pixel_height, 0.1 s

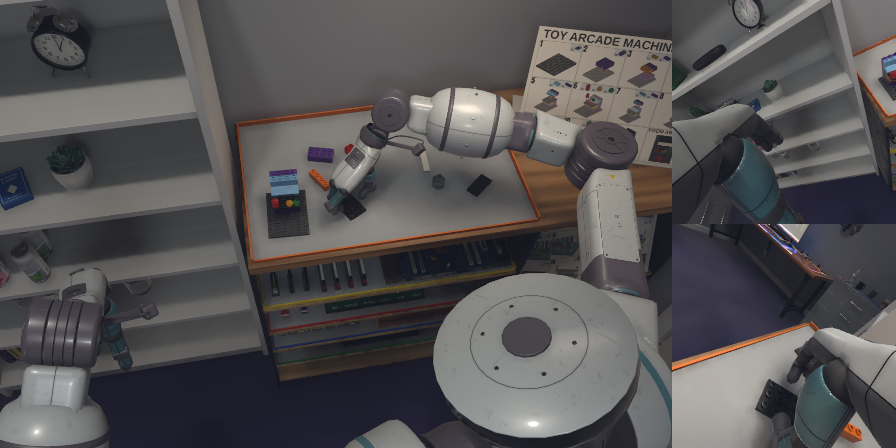R 32 1160 826, -3 100 -2, -79 -4 -61, 28, tips 24 24 133, 25 92 135, 9 55 92. L -370 908 406, 0 100 0, 47 0 -88, 119, tips 21 14 152, 30 -130 154, 6 -130 154. Camera 1183, 0 83 55, 100 0 0

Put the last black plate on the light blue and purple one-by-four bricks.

R349206008500500500501t500500500i500500500m500500500 L110322274
